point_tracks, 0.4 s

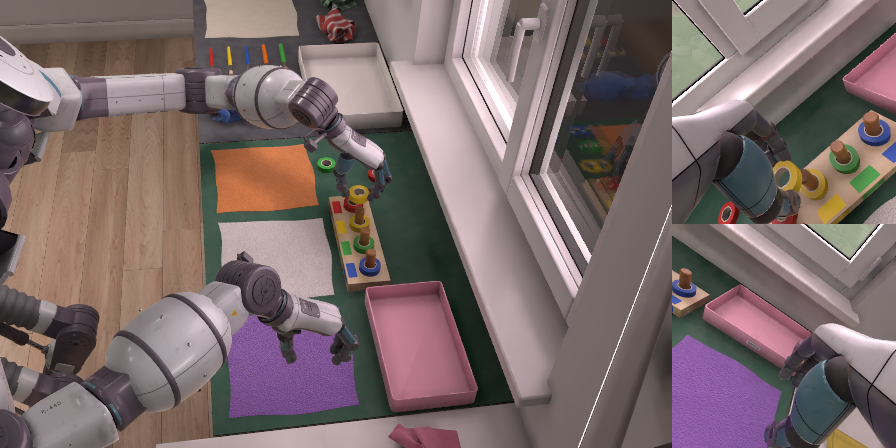R -41 239 1423, -4 73 69, 99 -8 15, 62, tips 21 17 153, 30 99 154, 6 99 155. L 55 -75 1769, -5 72 69, -100 -7 -1, 39, tips 22 -27 153, 30 -85 155, 6 -87 155. Base. Camera 1287, 4 -72 -69
0: (314.5, 309.7, 1.341)
1: (290.8, 354.0, 1.417)
2: (334.8, 349.3, 1.429)
3: (0.021, 0.017, 0.153)
4: (0.030, 0.099, 0.154)
5: (0.006, 0.099, 0.155)
10: (362.7, 149.5, 1.686)
11: (345.9, 189.5, 1.769)
12: (371.4, 191.2, 1.769)
13: (0.022, -0.027, 0.153)
14: (0.030, -0.085, 0.155)
15: (0.006, -0.087, 0.155)
base: (0.000, 0.000, 0.000)

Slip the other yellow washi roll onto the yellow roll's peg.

0: (314.4, 309.8, 1.341)
1: (290.8, 354.0, 1.417)
2: (334.7, 349.3, 1.429)
3: (0.022, 0.017, 0.153)
10: (364.3, 160.4, 1.680)
11: (351.0, 200.2, 1.764)
12: (370.1, 201.5, 1.764)
13: (0.022, -0.041, 0.151)
14: (0.030, -0.076, 0.152)
15: (0.006, -0.081, 0.153)
